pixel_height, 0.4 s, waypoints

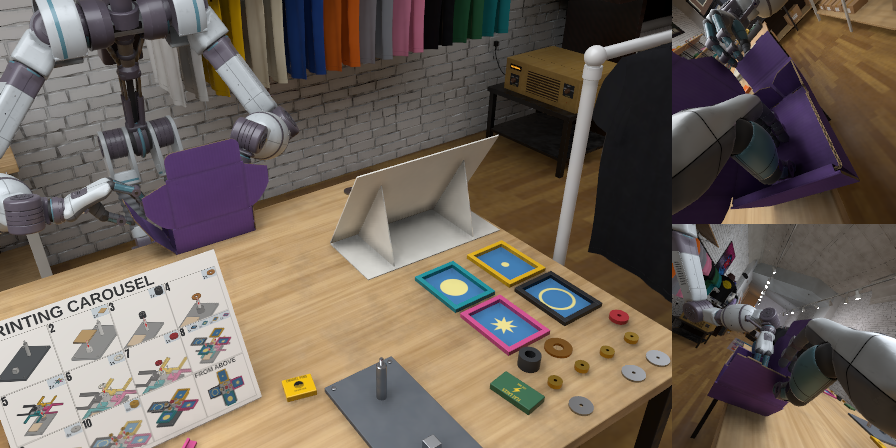R -545 773 1362, 65 69 30, 65 -72 25, 30, tips 21 33 153, 30 83 155, 6 84 155. L -348 882 1481, 9 99 -14, 79 1 61, 36, tips 21 -29 153, 30 -85 154, 6 -87 155. Base. Camera 907, -2 52 85, 100 4 0

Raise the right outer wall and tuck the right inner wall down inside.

R147207149500499501499t500501500m500500500 L224226006502500498509t500502500i502485502 B500500500
